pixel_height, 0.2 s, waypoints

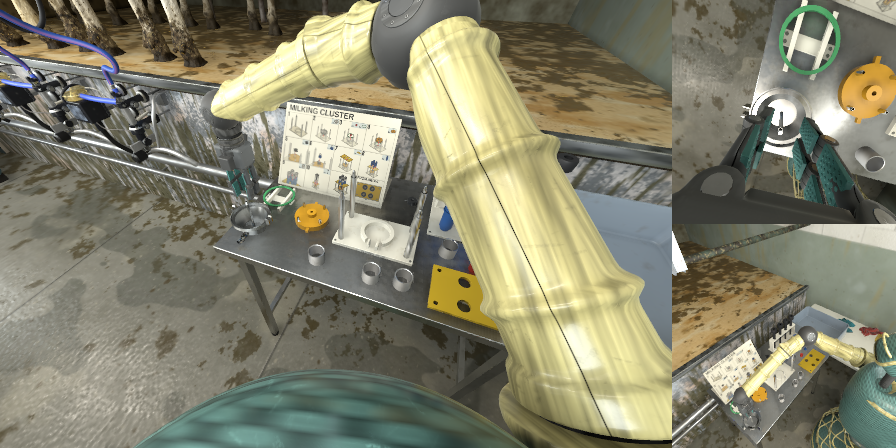R -267 474 611, 0 100 0, 94 0 -35, 36. Camera 623, 0 71 70, 100 0 0

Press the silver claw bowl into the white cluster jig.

R246189146
